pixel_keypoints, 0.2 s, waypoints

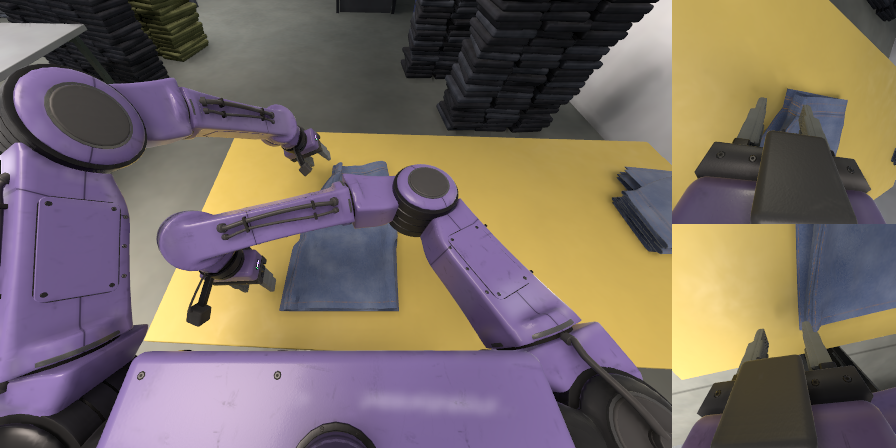R -170 131 488, 14 53 84, 99 -7 -12, 50. L -53 -206 701, 40 8 91, 90 -23 -37, 48. Base. Head 0 58. Camera 1343, 0 -53 -85

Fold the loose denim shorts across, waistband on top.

R392556502407588501437586501 L461377502492395501473406501 B524500500
